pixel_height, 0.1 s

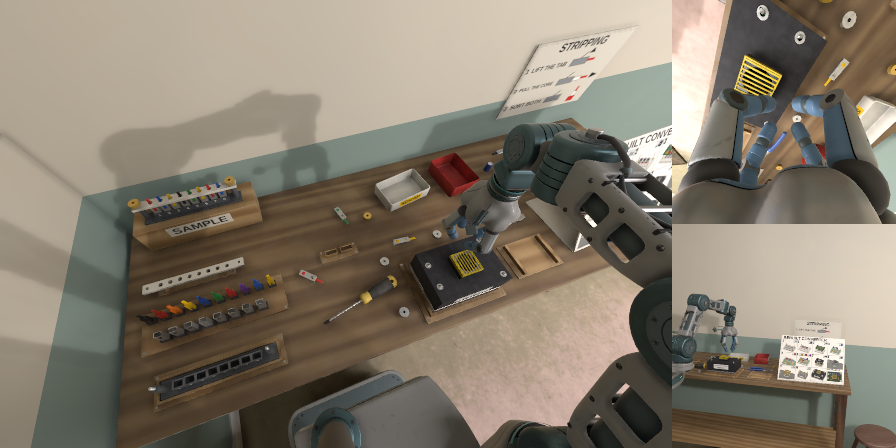R 305 543 314, 0 100 1, -3 -1 100, 36, tips 0 -28 157, 28 0 158, 0 28 158, -28 0 158. Base. Head 70 58. Camera 696, 0 85 53, 100 0 0

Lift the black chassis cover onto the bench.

R473247161499474500501i500500500m500500500r500500500 E500500
